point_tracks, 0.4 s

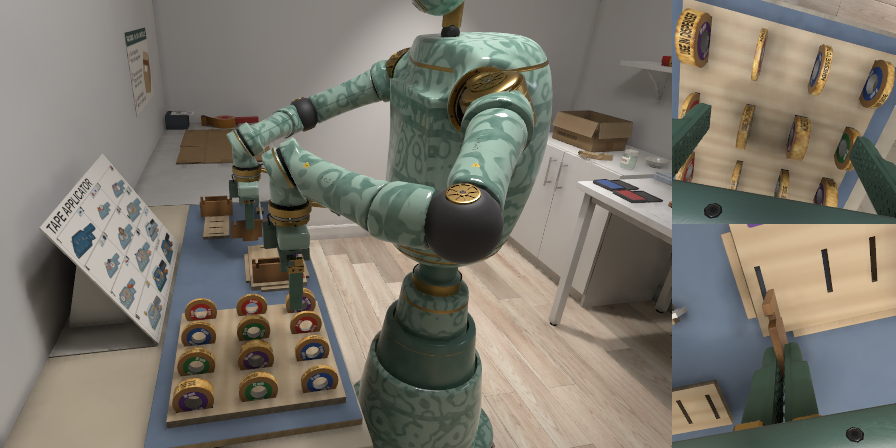R -218 -2 1149, -4 90 43, 21 43 -88, 4. L -79 102 790, -4 90 42, 23 42 -88, 110. Base. Camera 602, 4 -90 -43
0: (246.6, 177.5, 1.098)
1: (248.6, 220.4, 1.160)
2: (249.0, 224.4, 1.139)
10: (289.1, 218.8, 0.739)
11: (295.2, 303.1, 0.732)
12: (284.8, 262.9, 0.847)
base: (0.000, 0.000, 0.000)

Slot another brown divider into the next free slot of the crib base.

0: (264.5, 189.9, 1.035)
1: (265.8, 234.9, 1.095)
2: (266.4, 238.7, 1.078)
10: (289.2, 219.0, 0.739)
11: (295.3, 303.3, 0.732)
12: (284.8, 263.1, 0.847)
